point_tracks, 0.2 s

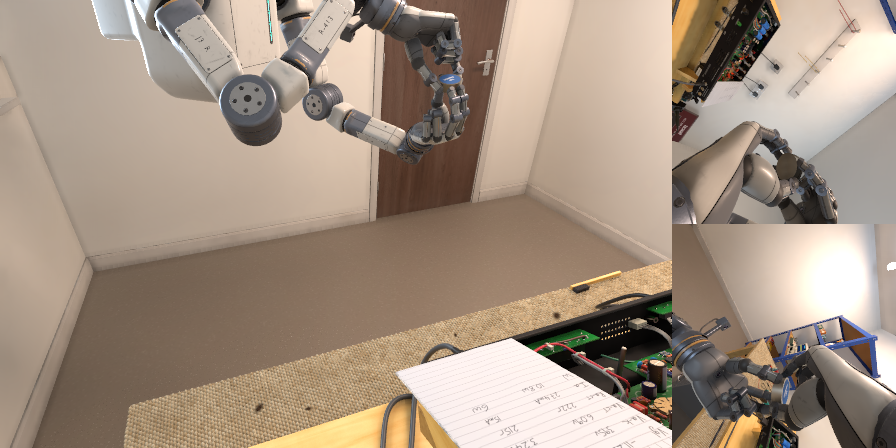R 197 -251 678, 46 88 10, 83 -47 29, 20, tips 15 23 124, 18 70 125, 7 45 63, -10 42 56, -22 42 51. L 200 -241 685, -12 -67 -73, -30 -68 67, 31, tips 15 -23 124, 25 -69 125, 6 -70 126, -10 -43 56, -22 -42 51. Camera 533, -1 -86 -51
0: (417.2, 16.3, 0.666)
1: (438.5, 84.4, 0.673)
2: (455.3, 76.3, 0.684)
3: (0.015, 0.023, 0.124)
4: (0.018, 0.070, 0.125)
5: (0.007, 0.045, 0.063)
6: (-0.010, 0.042, 0.056)
7: (-0.022, 0.042, 0.051)
10: (442.1, 142.8, 0.772)
11: (440.6, 81.0, 0.702)
12: (454.9, 93.7, 0.667)
13: (0.015, -0.023, 0.124)
14: (0.025, -0.069, 0.125)
15: (0.006, -0.070, 0.126)
16: (-0.010, -0.043, 0.056)
17: (-0.022, -0.042, 0.051)

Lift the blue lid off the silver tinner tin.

0: (416.2, 15.0, 0.664)
1: (441.6, 81.4, 0.673)
2: (451.9, 76.2, 0.680)
3: (0.019, 0.062, 0.109)
4: (0.021, 0.034, 0.110)
7: (-0.021, 0.042, 0.051)
10: (442.1, 143.7, 0.774)
11: (442.7, 83.9, 0.698)
12: (452.9, 93.0, 0.674)
13: (0.019, -0.062, 0.108)
14: (0.022, -0.051, 0.119)
15: (0.006, -0.050, 0.116)
17: (-0.021, -0.042, 0.052)
